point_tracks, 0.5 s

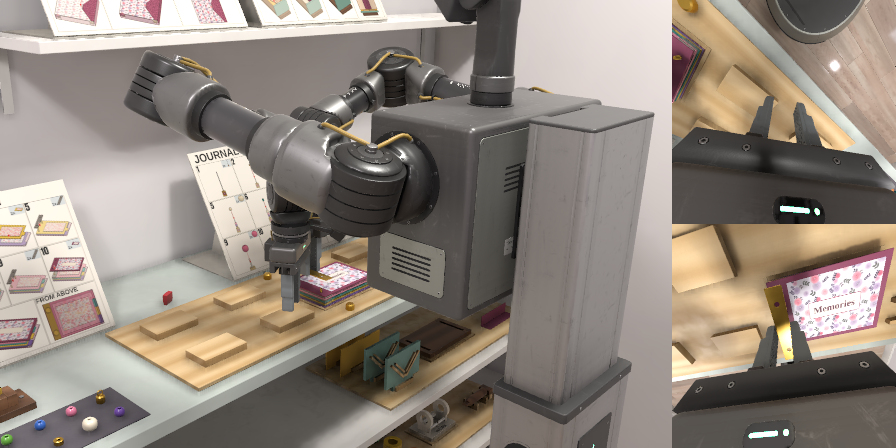R -53 88 1502, -1 95 32, 67 -23 70, 19. L -82 139 1347, -2 95 32, -21 31 -93, 29. Base. Camera 1466, 1 -95 -32
0: (308.5, 210.0, 1.464)
1: (302.1, 268.7, 1.489)
2: (315.4, 263.5, 1.516)
10: (289.7, 237.3, 1.309)
11: (286.3, 304.6, 1.324)
12: (293.5, 293.7, 1.370)
base: (0.000, 0.000, 0.000)

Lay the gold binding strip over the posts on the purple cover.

0: (308.0, 215.2, 1.468)
1: (302.4, 273.4, 1.494)
2: (313.8, 268.8, 1.518)
10: (290.1, 237.1, 1.309)
11: (286.7, 304.5, 1.324)
12: (293.9, 293.6, 1.370)
